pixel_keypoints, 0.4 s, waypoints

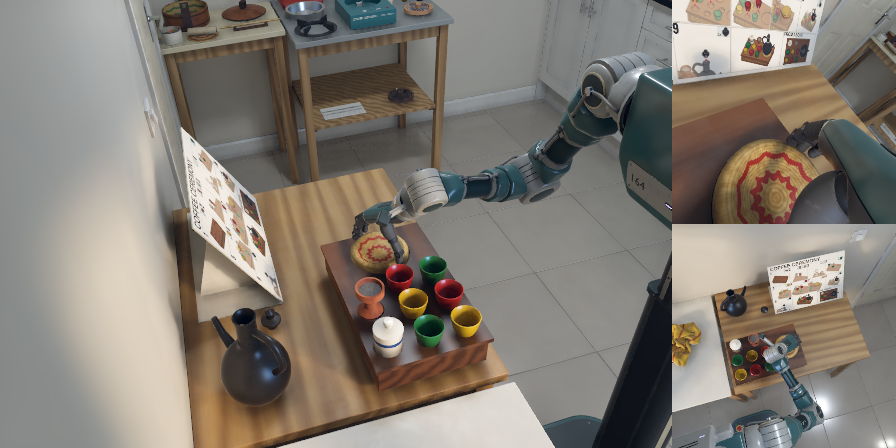R 91 52 1333, -1 80 60, -70 -43 57, 96, tips 14 -17 119, 21 108 122, 4 110 123, -12 110 119, -28 108 100. Base. Camera 1836, -6 -78 -63

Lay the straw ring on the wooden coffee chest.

R542474505559557505521521505t501500500i500497502m500497502r500501500l501494504 B500499500
